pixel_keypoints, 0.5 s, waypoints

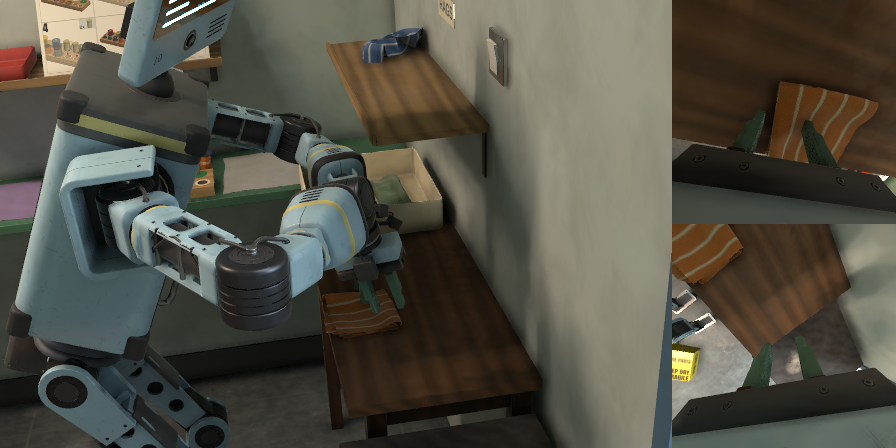R 87 133 1548, 34 82 45, 92 -20 -33, 33. L 54 137 1861, 9 91 41, 19 39 -90, 52. Base. Camera 994, -8 -89 -45

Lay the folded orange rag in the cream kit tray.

R527530500536618499562611500 L520530504530620504521596504 B500500500
